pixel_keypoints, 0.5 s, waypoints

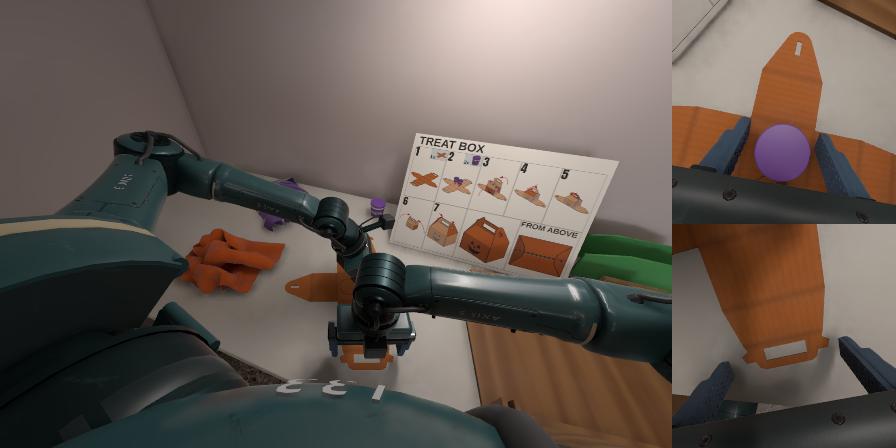R 58 230 450, 1 74 67, 100 -1 0, 110. L 95 123 567, 50 64 58, 1 67 -74, 68. Base. Camera 510, 0 -74 -67

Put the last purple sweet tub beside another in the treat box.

L517510441545585447538537453 B500500500
